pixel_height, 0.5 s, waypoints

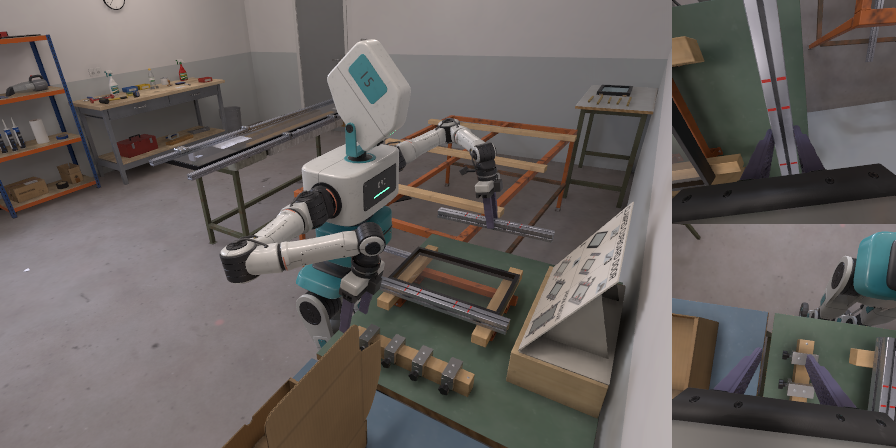R 8 731 859, -17 98 12, 58 0 82, 80. L 521 729 1340, 18 98 -12, 57 0 82, 35. Base. Camera 880, -3 47 88, 100 5 0

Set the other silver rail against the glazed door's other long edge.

R353317148 L473240147500500501485 B500500500
